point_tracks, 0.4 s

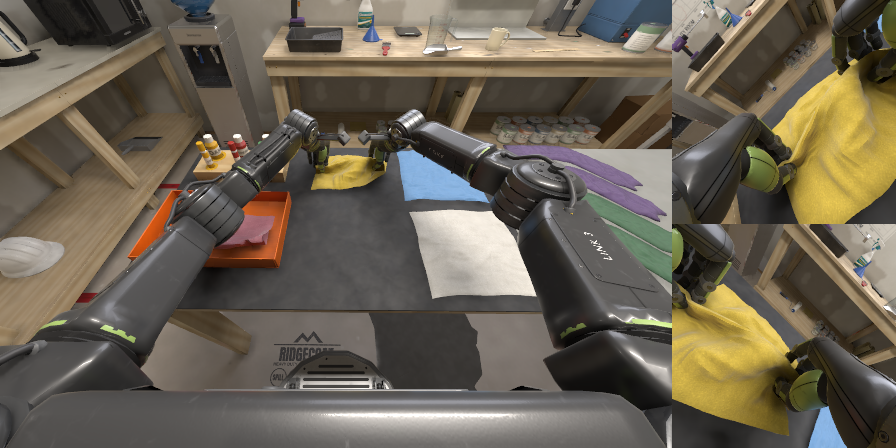R 132 -188 747, -3 61 79, -19 -78 59, 0, tips 19 48 119, 20 84 127, 4 44 124, -13 63 121, -27 65 109. L -43 -191 748, 1 60 80, -22 78 -58, 0, tips 16 -34 123, 22 -46 124, 5 -45 124, -12 -47 122, -28 -49 109. Base. Head 0 52. Camera 494, 0 -61 -79
0: (381.4, 133.3, 0.651)
1: (375.5, 168.5, 0.741)
2: (373.7, 164.7, 0.753)
3: (0.019, 0.048, 0.119)
4: (0.020, 0.084, 0.127)
5: (0.004, 0.044, 0.124)
6: (-0.013, 0.063, 0.121)
7: (-0.027, 0.065, 0.109)
10: (319.9, 132.8, 0.652)
11: (321.4, 167.8, 0.742)
12: (322.9, 164.0, 0.754)
13: (0.016, -0.034, 0.123)
14: (0.022, -0.046, 0.124)
15: (0.005, -0.045, 0.124)
16: (-0.012, -0.047, 0.122)
17: (-0.028, -0.049, 0.109)
base: (0.000, 0.000, 0.000)
head: (0.000, 0.909)

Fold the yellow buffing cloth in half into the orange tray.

0: (381.6, 131.6, 0.647)
1: (375.6, 167.3, 0.737)
2: (373.8, 163.5, 0.748)
3: (0.017, 0.050, 0.118)
5: (0.005, 0.041, 0.122)
7: (-0.027, 0.066, 0.109)
10: (319.7, 131.1, 0.648)
11: (321.3, 166.5, 0.738)
12: (322.8, 162.8, 0.750)
13: (0.017, -0.051, 0.118)
14: (0.020, -0.037, 0.120)
15: (0.004, -0.042, 0.123)
16: (-0.013, -0.048, 0.122)
head: (0.002, 0.909)
